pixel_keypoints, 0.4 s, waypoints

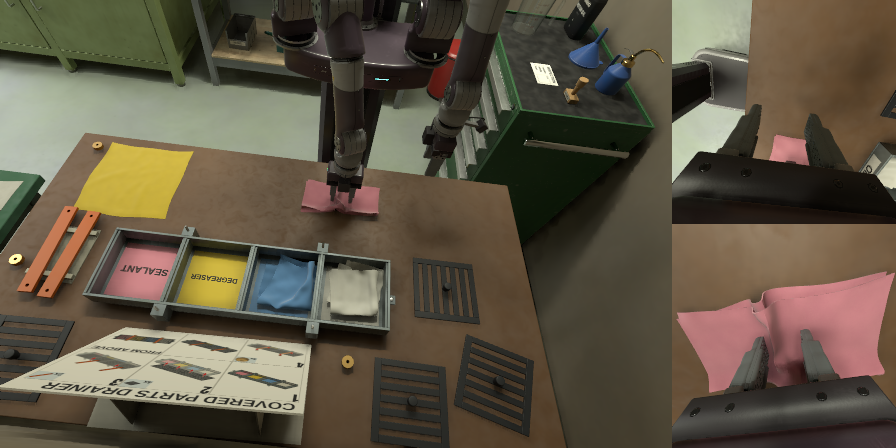R 17 -81 994, -8 53 84, 99 11 2, 41. L 258 -167 929, -8 53 85, -8 84 -53, 55. Base. Camera 812, 8 -53 -85

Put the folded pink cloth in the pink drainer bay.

R509418503495457503513460502 L608358500
